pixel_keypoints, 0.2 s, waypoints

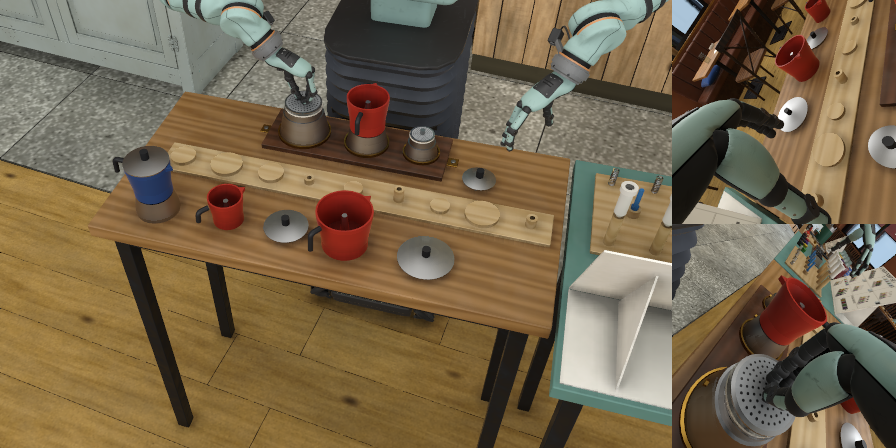R -66 -257 1465, 11 67 73, 89 26 -37, 3, tips 13 29 104, 18 46 106, 4 45 104. L 337 -161 1271, 1 69 72, 83 -41 38, 81, tips 12 11 103, 18 -90 104, 3 -90 105. Base. Camera 1788, -1 -69 -73

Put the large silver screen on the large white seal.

R458236502464310501471312503t502507498i499493498 L703276500t500500500i500500500m500500500 B500500500
